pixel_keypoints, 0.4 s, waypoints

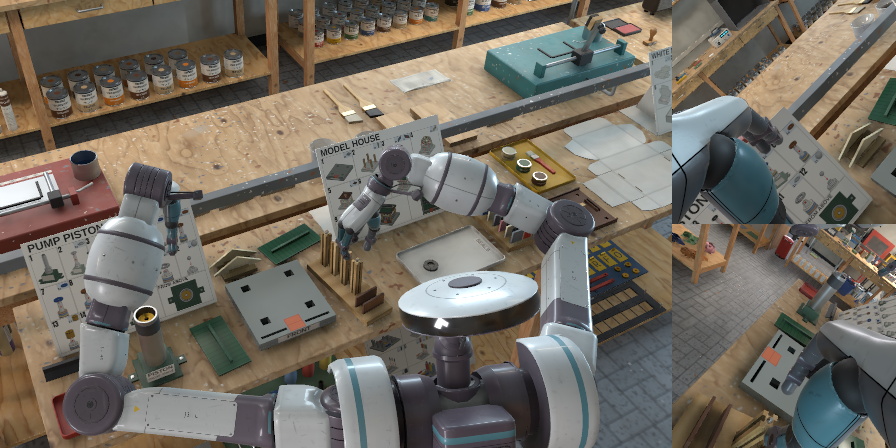R 55 66 1855, -3 76 65, -83 34 -44, 26, tips 22 26 153, 22 90 154, 8 55 93. L -391 9 1713, -3 75 66, 16 65 -74, 119, tips 22 14 152, 30 -130 154, 6 -130 154. Camera 1449, 3 -75 -66

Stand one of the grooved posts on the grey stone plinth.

R522487503526535502514543504t499503500i500497500m500500500 L330446500
